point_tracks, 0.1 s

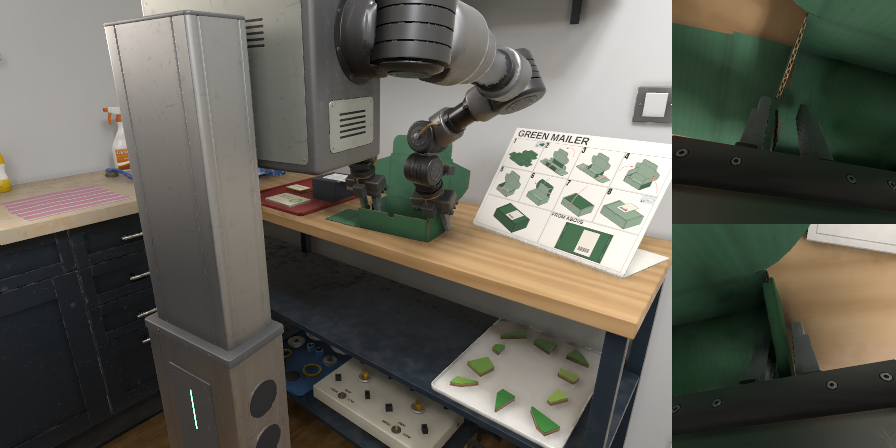R 293 2 1206, 38 65 66, 80 13 -59, 18. L 108 -38 1301, 23 79 57, 80 18 -58, 30. Base. Camera 429, -3 -94 -33
0: (430.8, 193.3, 1.128)
1: (434.7, 222.7, 1.217)
2: (447.7, 224.5, 1.195)
10: (363.5, 175.9, 1.233)
11: (378.5, 211.6, 1.287)
12: (364.4, 208.9, 1.316)
base: (0.000, 0.000, 0.000)

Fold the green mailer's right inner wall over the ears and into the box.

0: (430.0, 199.2, 1.134)
1: (434.6, 227.1, 1.226)
2: (449.7, 228.9, 1.199)
10: (360.8, 159.8, 1.207)
11: (376.0, 197.1, 1.261)
12: (361.7, 194.6, 1.290)
